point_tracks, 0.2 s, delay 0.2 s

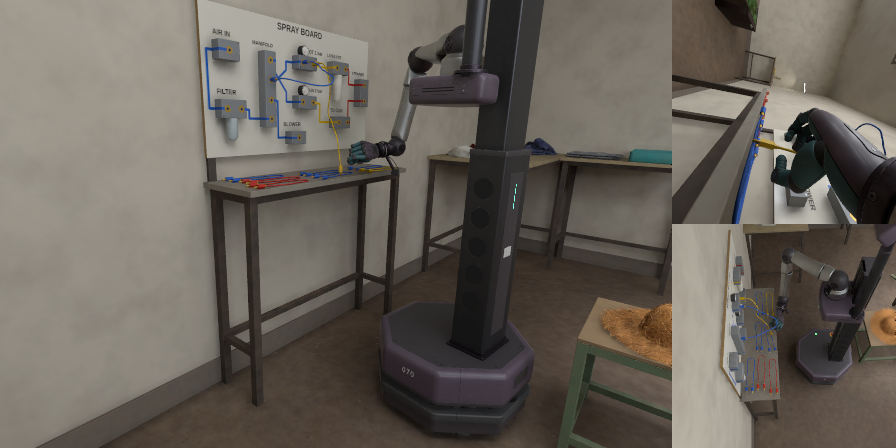R 41 -240 1555, -94 31 14, -15 -2 -99, 13, tips 18 28 107, 17 67 107, 6 44 74, -10 40 66, -21 39 60. Base. Camera 996, 2 -97 -25
0: (374.9, 151.0, 1.539)
1: (346.0, 162.0, 1.572)
2: (344.9, 160.6, 1.539)
3: (0.018, 0.028, 0.107)
4: (0.017, 0.067, 0.107)
5: (0.006, 0.044, 0.074)
6: (-0.010, 0.040, 0.066)
7: (-0.021, 0.039, 0.060)
base: (0.000, 0.000, 0.000)

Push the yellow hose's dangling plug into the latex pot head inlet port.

0: (372.4, 151.6, 1.533)
1: (343.3, 162.1, 1.567)
2: (342.2, 161.2, 1.535)
3: (0.018, 0.027, 0.107)
6: (-0.010, 0.040, 0.065)
7: (-0.021, 0.039, 0.059)
